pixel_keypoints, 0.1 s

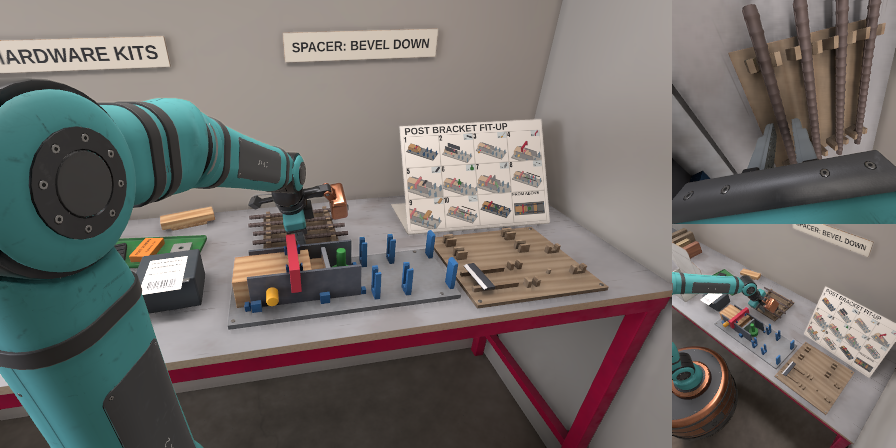R -90 32 945, 10 63 77, -16 -76 63, 23. Camera 510, -2 -87 -49

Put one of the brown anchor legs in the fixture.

R455472499465522508464512492
